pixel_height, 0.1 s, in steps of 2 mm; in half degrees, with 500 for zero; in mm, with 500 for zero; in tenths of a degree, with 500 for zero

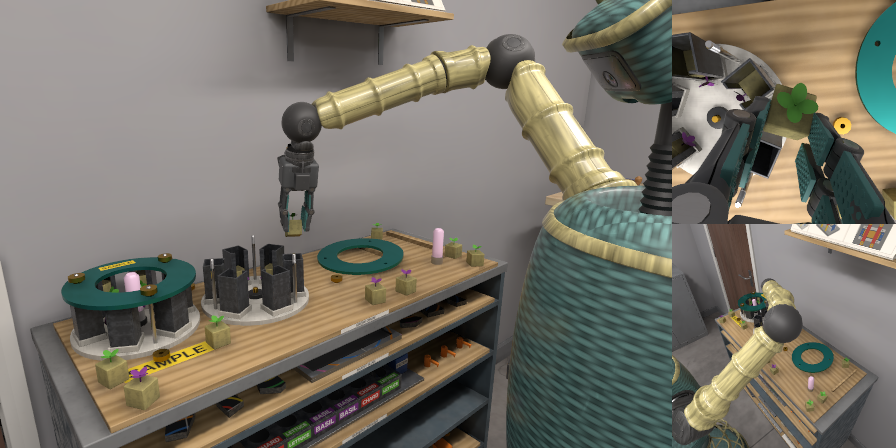R -97 299 1059, -10 98 15, 96 6 28, 35. Base. Camera 1362, 0 28 96, 100 0 0

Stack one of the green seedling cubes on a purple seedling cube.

R281221535471513499496 B500500500
